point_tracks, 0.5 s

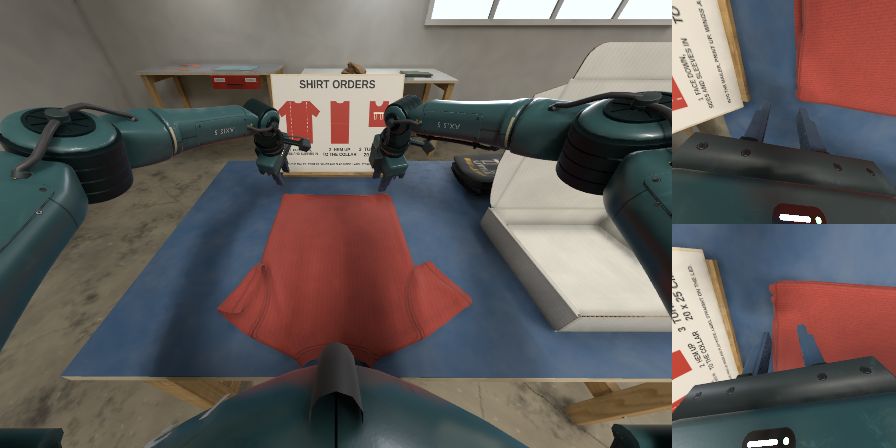R 123 -121 634, -6 46 88, 26 86 -44, 37. L -159 -146 669, 0 38 92, -27 89 -37, 37. Base. Head 0 42. Camera 425, 0 -74 -67
0: (390.5, 147.8, 0.528)
1: (375.3, 172.5, 0.646)
2: (382.1, 188.0, 0.621)
10: (271.1, 146.2, 0.558)
11: (278.3, 182.1, 0.659)
12: (285.1, 166.7, 0.679)
base: (0.000, 0.000, 0.000)
head: (0.001, 0.733)

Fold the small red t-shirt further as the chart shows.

0: (365.7, 160.0, 0.453)
1: (350.1, 190.1, 0.565)
2: (361.6, 205.4, 0.542)
10: (266.6, 145.3, 0.542)
11: (273.3, 180.4, 0.646)
12: (284.1, 166.8, 0.662)
